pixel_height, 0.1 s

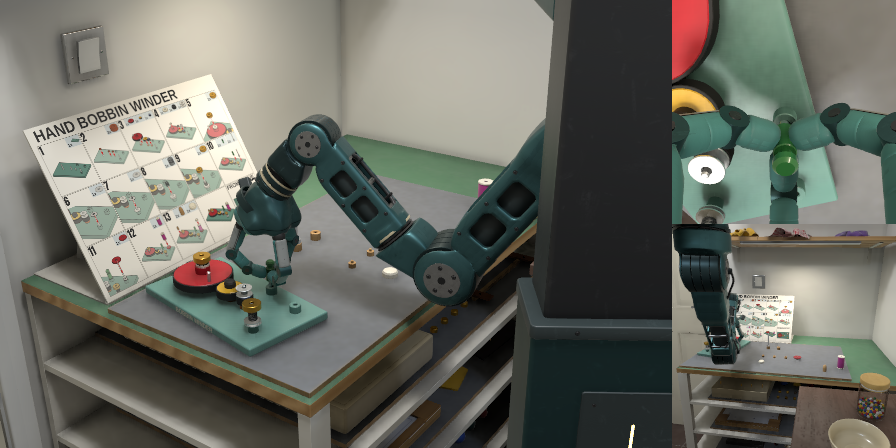R -115 614 1184, -3 100 5, 100 3 -7, 9, tips 0 -12 135, 11 6 136, -11 7 136. Base. Camera 664, -1 40 91, 100 2 0

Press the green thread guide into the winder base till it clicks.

R268278049500500500491t500507495i488495491m512495491
